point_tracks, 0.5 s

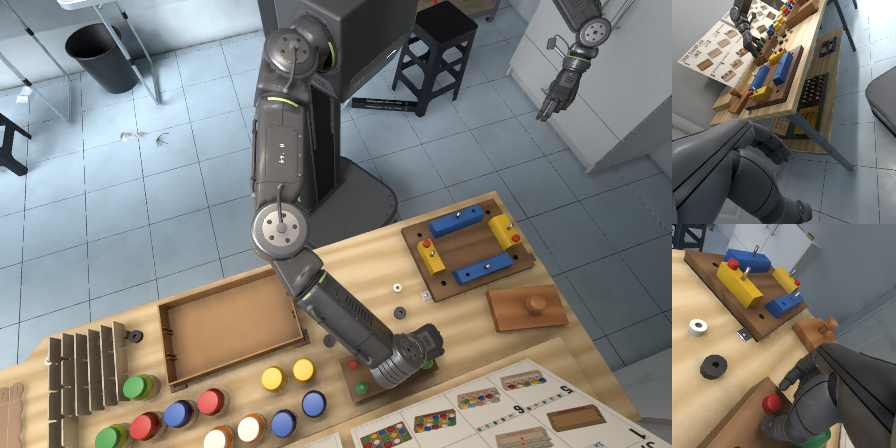R 180 259 784, 1 44 90, 88 -43 20, 18, tips 13 18 104, 13 61 106, 5 36 62, -8 33 55, -18 32 50. L 594 -327 1010, 2 44 90, 44 -81 38, 50, tips 13 -8 105, 20 -71 105, 5 -70 106, -8 -34 55, -18 -33 50. Base. Camera 845, -1 -44 -90
0: (428.4, 330.8, 0.676)
1: (409.0, 344.2, 0.780)
2: (423.4, 335.8, 0.787)
3: (0.013, 0.018, 0.104)
4: (0.013, 0.061, 0.106)
5: (0.005, 0.036, 0.062)
6: (-0.008, 0.033, 0.055)
7: (-0.018, 0.032, 0.050)
10: (566.7, 74.4, 0.902)
11: (545.3, 100.3, 1.024)
12: (540.1, 117.2, 0.997)
13: (0.013, -0.008, 0.105)
14: (0.020, -0.071, 0.105)
15: (0.005, -0.070, 0.106)
16: (-0.008, -0.034, 0.055)
17: (-0.018, -0.033, 0.050)
base: (0.000, 0.000, 0.000)

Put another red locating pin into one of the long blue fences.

0: (427.4, 331.4, 0.683)
1: (409.7, 343.7, 0.788)
2: (421.2, 336.9, 0.794)
3: (0.013, 0.023, 0.104)
4: (0.013, 0.055, 0.106)
7: (-0.018, 0.033, 0.050)
10: (566.7, 74.4, 0.902)
11: (545.3, 100.2, 1.024)
12: (540.0, 117.2, 0.997)
14: (0.020, -0.070, 0.105)
17: (-0.017, -0.033, 0.050)
